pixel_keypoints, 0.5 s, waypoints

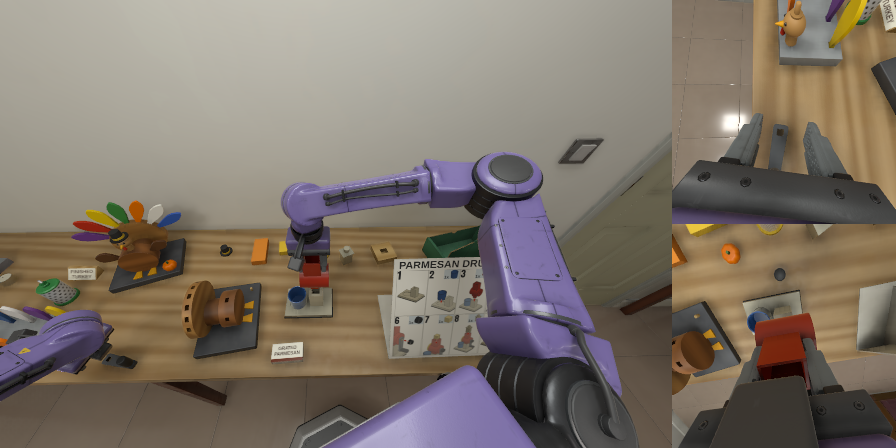R -61 107 578, 0 70 71, 100 -1 1, 48. L -612 318 557, -56 51 65, 17 -70 69, 52. Base. Camera 1547, 0 -71 -71

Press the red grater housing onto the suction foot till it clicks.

R473523531465568524488568524 L246677501 B500500500
